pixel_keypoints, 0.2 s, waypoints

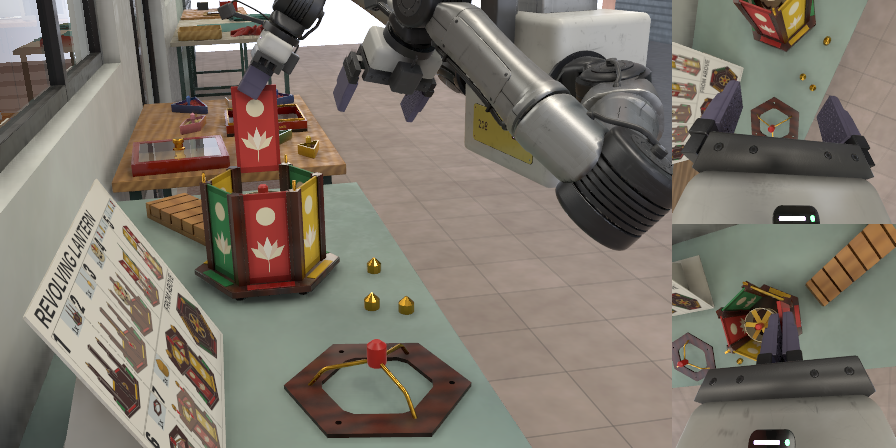R -153 -241 1318, -52 82 22, -14 -34 93, 3. L 56 -169 1026, -36 62 70, 92 8 39, 94. Base. Camera 548, -3 -94 -35

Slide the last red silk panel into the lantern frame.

R448234508415323510414320506 L576213500 B500500500
